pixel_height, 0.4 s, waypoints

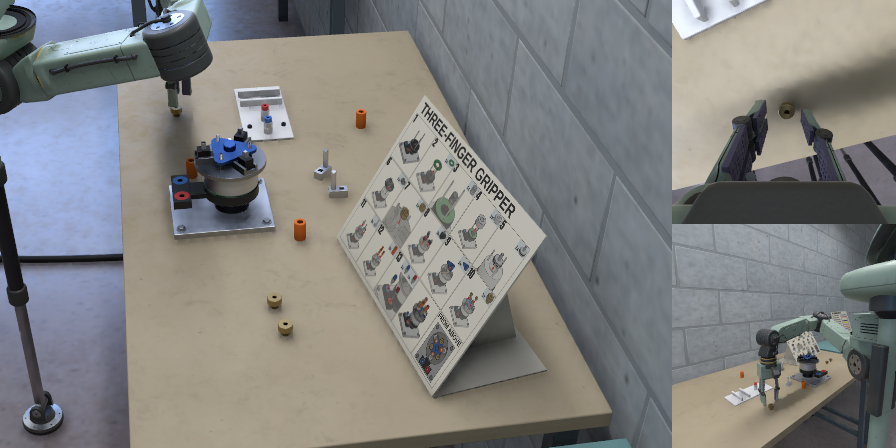R -301 1085 1981, 0 100 0, -16 0 -99, 44. Base. Camera 1139, 1 58 81, 100 -3 0

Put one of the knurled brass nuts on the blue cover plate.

R175102030 B500500500
